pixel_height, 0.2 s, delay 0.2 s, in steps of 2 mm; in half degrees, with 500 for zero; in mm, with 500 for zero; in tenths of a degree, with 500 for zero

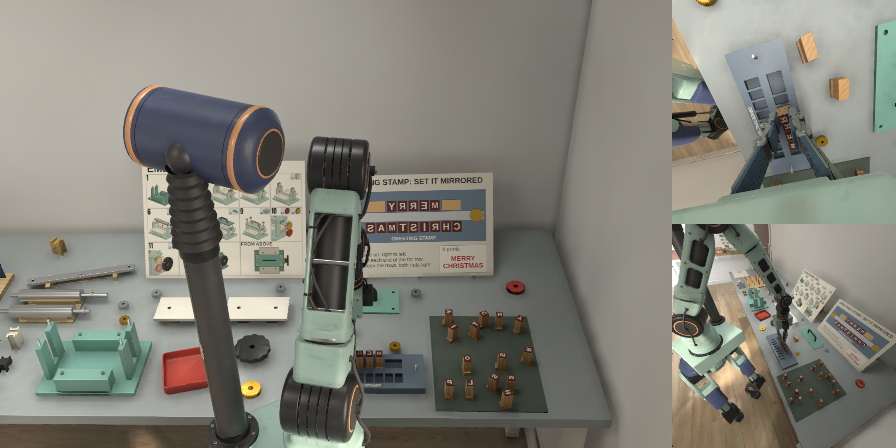R -17 1144 1163, 0 100 0, 5 0 100, 17. Base. Camera 2015, -2 58 82, 100 4 0

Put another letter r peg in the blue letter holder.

R349349430500500500492 B500500500
